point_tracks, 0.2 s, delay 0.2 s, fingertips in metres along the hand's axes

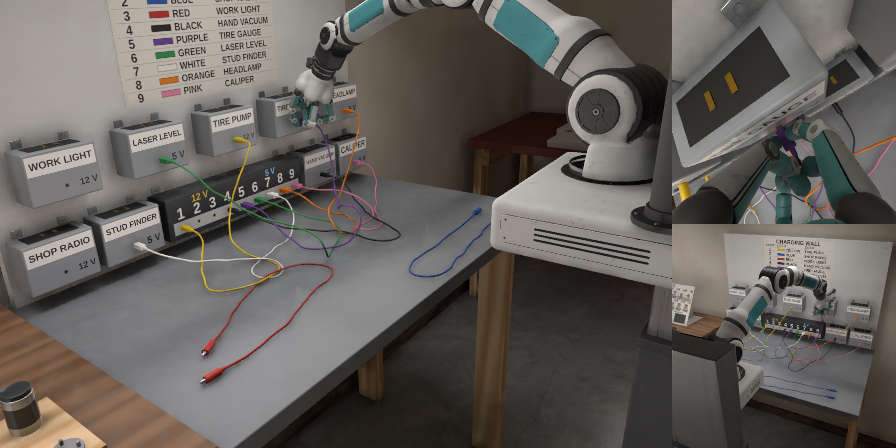R -95 -275 1509, -40 66 63, 68 68 -28, 39, tips 0 28 100, 11 1 144, 16 22 109, -16 22 108, -14 3 146. Base. Camera 526, -5 -93 -36
0: (316.2, 82.2, 1.433)
1: (291.8, 112.4, 1.517)
2: (306.5, 126.3, 1.501)
3 thumb: (0.000, 0.028, 0.100)
4 index: (0.011, 0.001, 0.144)
5 middle: (0.016, 0.022, 0.109)
6 ring: (-0.016, 0.022, 0.108)
7 little: (-0.014, 0.003, 0.146)
base: (0.000, 0.000, 0.000)

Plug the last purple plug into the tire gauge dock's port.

0: (315.3, 82.6, 1.435)
1: (291.0, 112.6, 1.519)
2: (305.6, 126.5, 1.503)
4 index: (0.001, -0.001, 0.140)
7 little: (-0.002, 0.000, 0.141)
